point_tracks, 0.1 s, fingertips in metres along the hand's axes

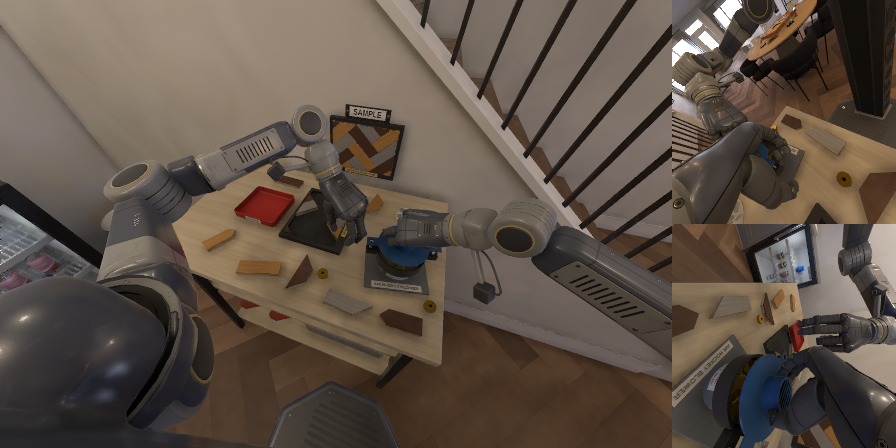R 165 38 532, 7 14 99, -99 -9 8, 45, tips 15 15 125, 24 75 125, 6 75 126, -10 40 59, -21 40 53. L 14 21 522, 0 68 73, -71 -52 48, 37, tips 14 -21 124, 24 -73 125, 6 -73 125, -10 -40 66, -21 -39 60. Base. Head 20 47. Camera 555, 0 -68 -73
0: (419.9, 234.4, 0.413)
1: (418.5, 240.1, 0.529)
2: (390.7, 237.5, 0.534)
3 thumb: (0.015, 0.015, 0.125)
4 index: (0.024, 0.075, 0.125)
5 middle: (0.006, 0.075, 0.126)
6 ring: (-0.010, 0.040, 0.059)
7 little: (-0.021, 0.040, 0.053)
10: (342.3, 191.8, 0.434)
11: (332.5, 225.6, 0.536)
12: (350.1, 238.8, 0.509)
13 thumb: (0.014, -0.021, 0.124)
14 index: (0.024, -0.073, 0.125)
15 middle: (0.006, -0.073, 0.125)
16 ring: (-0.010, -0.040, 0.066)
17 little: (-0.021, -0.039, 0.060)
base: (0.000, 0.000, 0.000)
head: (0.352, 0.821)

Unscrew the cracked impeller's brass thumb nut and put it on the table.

0: (421.6, 230.6, 0.406)
1: (416.5, 237.0, 0.522)
2: (394.7, 234.9, 0.526)
3 thumb: (0.016, 0.039, 0.120)
4 index: (0.023, 0.064, 0.123)
5 middle: (0.006, 0.064, 0.123)
6 ring: (-0.010, 0.041, 0.058)
10: (342.4, 191.8, 0.434)
11: (332.6, 225.7, 0.536)
12: (350.1, 238.8, 0.509)
13 thumb: (0.015, -0.022, 0.124)
14 index: (0.024, -0.072, 0.125)
17 little: (-0.022, -0.039, 0.060)
head: (0.350, 0.821)
